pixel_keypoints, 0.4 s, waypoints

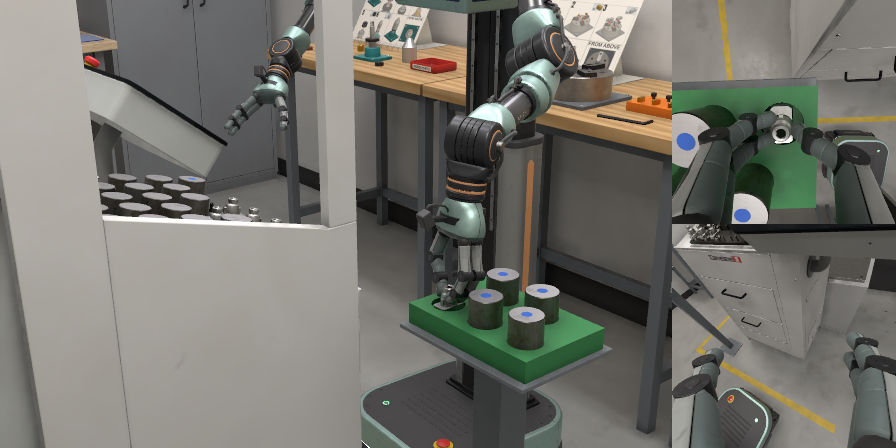R -190 -235 2181, -27 81 -52, -90 -1 44, 126, tips 0 -75 146, 12 74 147, -12 74 147. L 174 103 1399, -13 96 24, -51 -27 81, 14, tips 0 15 144, 12 -16 146, -12 -16 146. Base. Camera 620, -3 -94 -35

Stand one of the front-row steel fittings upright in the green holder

R436299500 L623492502607600498616607506t500474486i500521491m500521490 B500500500
